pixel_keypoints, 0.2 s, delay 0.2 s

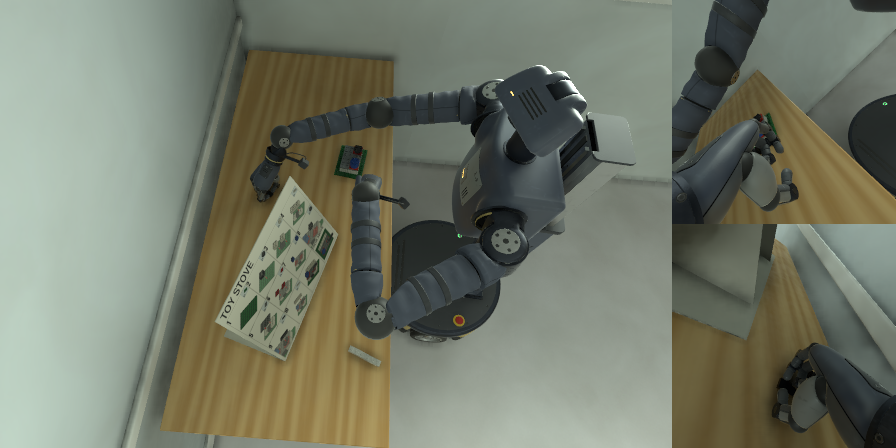R -224 -98 1358, -4 43 90, -61 70 -36, 5, tips 17 32 106, 18 61 108, 6 43 74, -10 40 66, -21 39 60. L 108 -75 1244, -4 44 90, -23 87 -43, 13, tips 18 -26 106, 18 -66 107, 7 -43 74, -10 -41 66, -22 -39 60. Base. Camera 1186, 4 -43 -90

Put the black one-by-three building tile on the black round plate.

R429427500435453499432457501t501502498i501496499m500500497r500500497l500500498 L538432500532471498534454502t500500500i500500500m500500499r500500500l500500500
